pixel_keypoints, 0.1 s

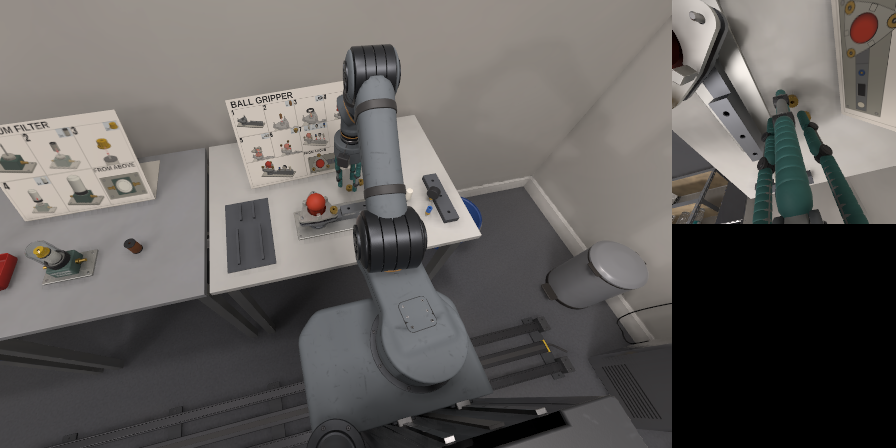R 44 -142 997, 0 53 85, -62 -67 42, 44. Camera 843, 0 -52 -85

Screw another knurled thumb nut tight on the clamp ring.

R514400520519444520507428517
